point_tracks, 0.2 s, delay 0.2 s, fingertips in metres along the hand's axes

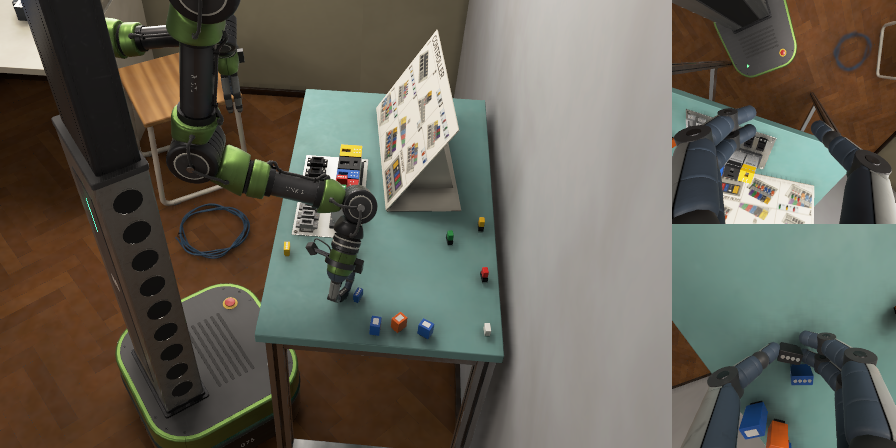R 7 154 1605, -6 65 75, 37 -69 62, 19, tips 0 -12 146, 12 25 147, -12 23 148. L -258 -318 1809, 5 72 70, -16 -68 71, 61, tips 0 39 146, 12 -39 147, -12 -39 147. Base. Camera 1303, 1 -68 -73
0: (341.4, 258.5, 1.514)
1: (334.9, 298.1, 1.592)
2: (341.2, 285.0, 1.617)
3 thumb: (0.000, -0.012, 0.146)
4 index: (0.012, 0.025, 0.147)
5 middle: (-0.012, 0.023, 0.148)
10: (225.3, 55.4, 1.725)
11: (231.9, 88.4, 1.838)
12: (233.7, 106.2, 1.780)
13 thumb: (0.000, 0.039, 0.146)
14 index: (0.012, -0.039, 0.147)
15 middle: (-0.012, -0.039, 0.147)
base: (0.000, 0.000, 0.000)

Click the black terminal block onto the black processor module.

0: (355.0, 224.6, 1.513)
1: (349.7, 264.2, 1.594)
2: (351.3, 255.9, 1.611)
3 thumb: (0.000, 0.003, 0.140)
5 middle: (-0.012, -0.001, 0.140)
10: (225.5, 55.4, 1.725)
11: (232.1, 88.4, 1.837)
12: (233.8, 106.2, 1.780)
13 thumb: (0.000, 0.039, 0.145)
14 index: (0.012, -0.038, 0.147)
